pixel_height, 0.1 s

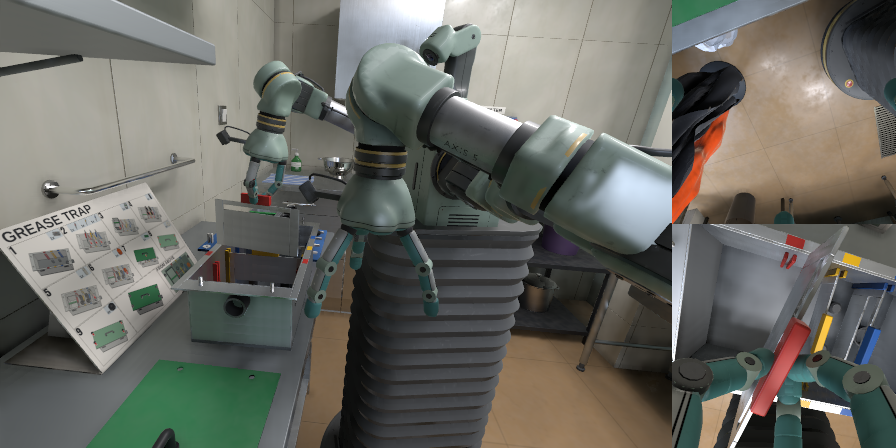R -162 196 738, -18 98 2, 30 3 95, 5, tips 0 -16 145, 7 6 144, -3 6 145. L 54 216 388, 0 100 0, -12 0 99, 142, tips 0 82 147, 71 -41 147, -71 -41 147. Base. Camera 492, 2 32 95, 100 -7 0

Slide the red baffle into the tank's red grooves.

R258196295500499500531t500530480i468480469m532477464 L365287276 B500500500
